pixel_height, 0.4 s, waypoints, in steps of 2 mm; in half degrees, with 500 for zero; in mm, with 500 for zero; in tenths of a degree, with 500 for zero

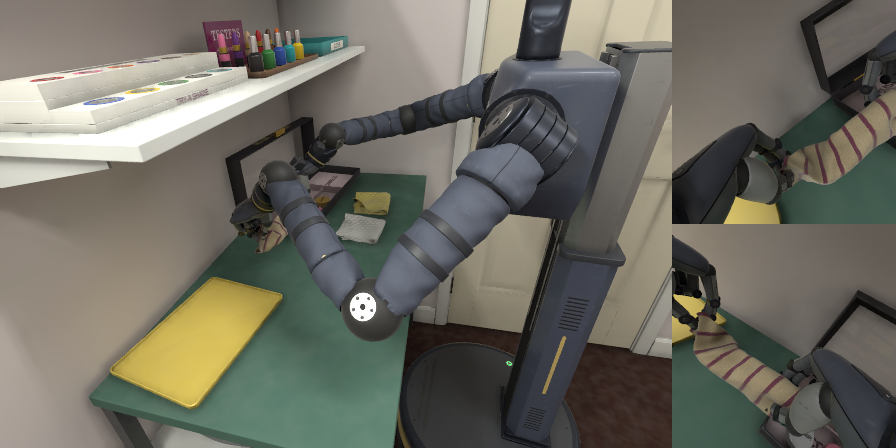R -144 458 904, -6 96 -27, -99 -3 12, 13, tips 15 31 124, 24 60 125, 6 57 125, -10 41 63, -21 40 57. L -210 447 739, 2 98 19, 89 7 -44, 0, tips 15 -42 123, 24 -54 125, 6 -53 124, -10 -43 56, -22 -42 51. Base. Camera 1021, -3 50 87, 100 6 0

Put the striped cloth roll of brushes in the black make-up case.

R294185281500500500499t500500500i500499500m500500500r500500500l500500500 L264206287500500500500t501489496i498507497m500506497r500500500l500500500 B500500500
